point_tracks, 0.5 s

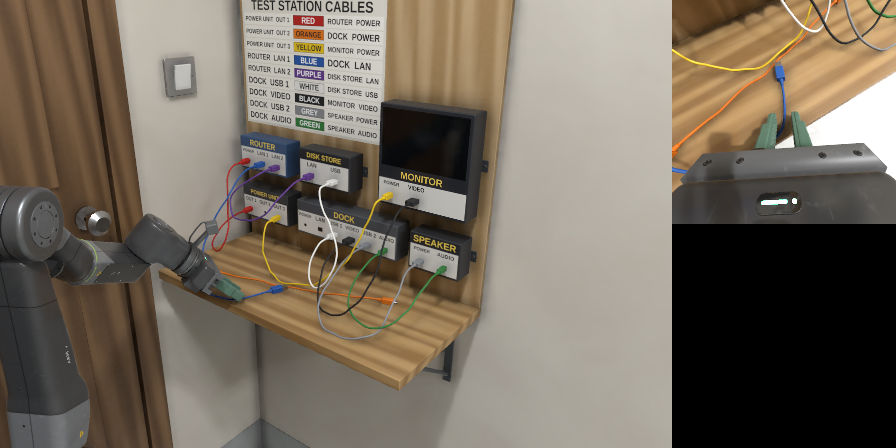R -217 148 1252, 64 54 54, 42 34 -84, 21. Base. Camera 1426, 0 -93 -37
0: (192.0, 263.0, 1.187)
1: (232.3, 286.9, 1.270)
2: (237.4, 295.2, 1.235)
base: (0.000, 0.000, 0.000)

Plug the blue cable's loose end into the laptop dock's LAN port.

0: (208.6, 251.0, 1.196)
1: (247.6, 275.5, 1.278)
2: (253.1, 283.5, 1.244)
